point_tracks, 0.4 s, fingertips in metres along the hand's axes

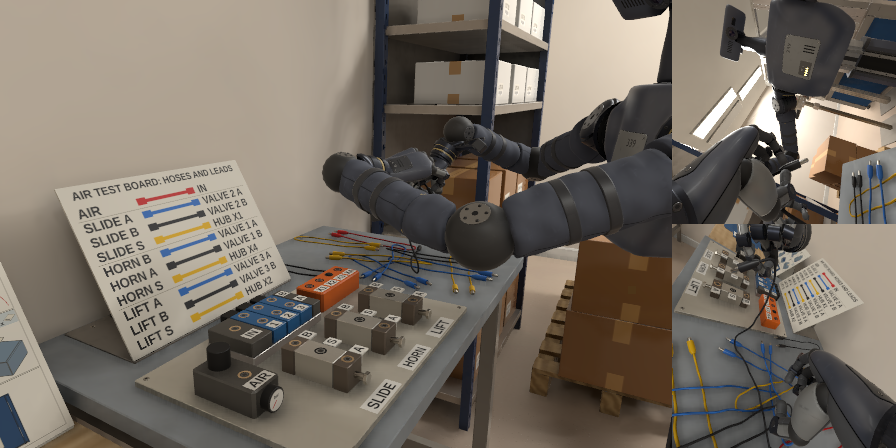R 211 -27 1208, -2 97 24, -90 9 -43, 15, tips 17 26 106, 17 68 108, 6 43 74, -10 40 66, -21 39 59. L 196 -68 1018, 49 37 79, -80 55 24, 1, tips 18 -35 107, 20 -56 109, 6 -45 62, -10 -43 56, -22 -42 51. Base. Camera 1251, 0 -97 -25
0: (424.6, 162.9, 1.179)
1: (427.1, 211.4, 1.216)
2: (415.5, 212.5, 1.201)
3 thumb: (0.017, 0.026, 0.106)
4 index: (0.017, 0.068, 0.108)
5 middle: (0.006, 0.043, 0.074)
6 ring: (-0.010, 0.040, 0.066)
7 little: (-0.021, 0.039, 0.059)
10: (408.0, 163.0, 0.924)
11: (425.7, 193.1, 1.021)
12: (434.4, 187.3, 1.016)
13 thumb: (0.018, -0.035, 0.107)
14 index: (0.020, -0.056, 0.109)
15 middle: (0.006, -0.045, 0.062)
16 ring: (-0.010, -0.043, 0.056)
17 little: (-0.022, -0.042, 0.051)
base: (0.000, 0.000, 0.000)

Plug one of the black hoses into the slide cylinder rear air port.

0: (422.6, 169.3, 1.224)
1: (426.8, 216.1, 1.257)
2: (413.7, 216.6, 1.252)
3 thumb: (0.017, 0.027, 0.106)
4 index: (0.017, 0.068, 0.107)
5 middle: (0.006, 0.044, 0.074)
6 ring: (-0.010, 0.040, 0.065)
10: (408.1, 163.0, 0.924)
11: (426.0, 192.9, 1.021)
12: (434.2, 187.4, 1.016)
13 thumb: (0.021, -0.046, 0.101)
14 index: (0.021, -0.048, 0.103)
15 middle: (0.006, -0.045, 0.063)
16 ring: (-0.011, -0.043, 0.056)
